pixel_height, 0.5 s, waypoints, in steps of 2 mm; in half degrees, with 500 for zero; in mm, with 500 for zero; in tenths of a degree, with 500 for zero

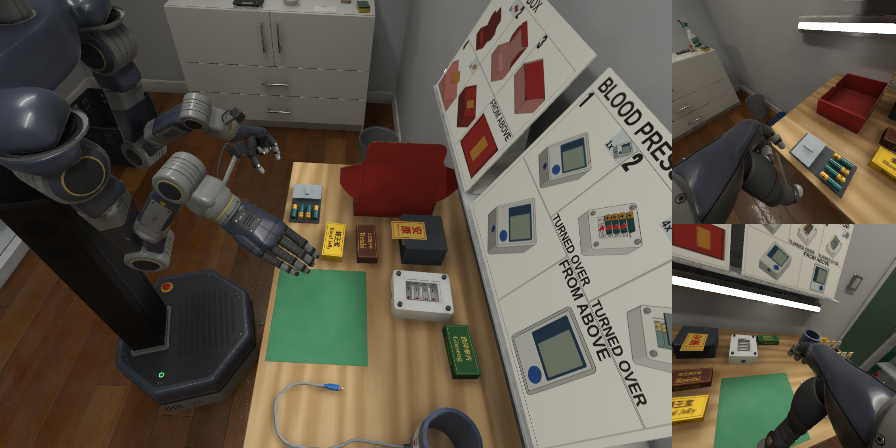R -79 592 446, 35 92 18, 80 -19 -57, 96, tips 15 -23 117, 21 116 118, 4 117 119, -13 118 115, -28 115 94. L -168 682 806, 40 87 -28, -50 -5 -87, 40, tips 15 -9 125, 16 -83 126, 6 -44 72, -10 -41 65, -21 -39 58. Base. Camera 1606, 2 76 65, 100 -3 0

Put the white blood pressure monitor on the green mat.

R303242489471436494500t500499500i500500500m500501500r500500500l500500500 L260168448508471510509t500505499i500493499m500500502r500500501l501500501
